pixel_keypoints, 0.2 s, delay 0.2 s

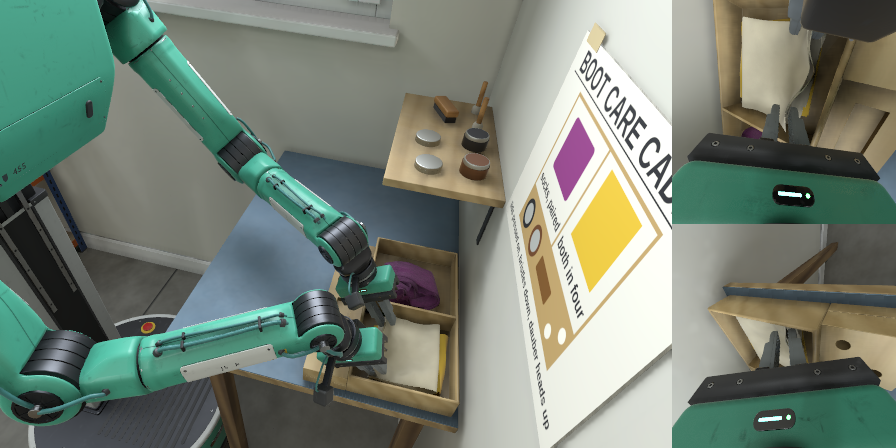R 74 266 734, 49 58 66, -87 22 45, 14. L 102 194 809, 43 78 45, -86 22 46, 14. Base. Camera 731, 7 -74 -66

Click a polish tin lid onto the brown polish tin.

R500663477543700477522703481 L519562485535628488553624484 B500500500
